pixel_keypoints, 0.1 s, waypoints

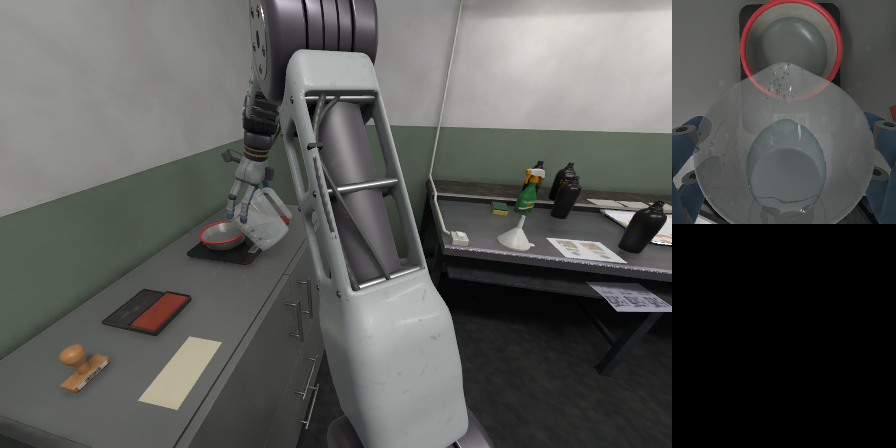R -247 -50 721, -28 81 51, 21 -47 86, 111, tips 18 -64 147, 18 62 146, -18 60 147, -18 -60 147. Base. Camera 466, 0 -88 -48

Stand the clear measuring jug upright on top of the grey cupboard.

R419416476399487486421462472t500526502i500456499m500457498r500542497 B501500500
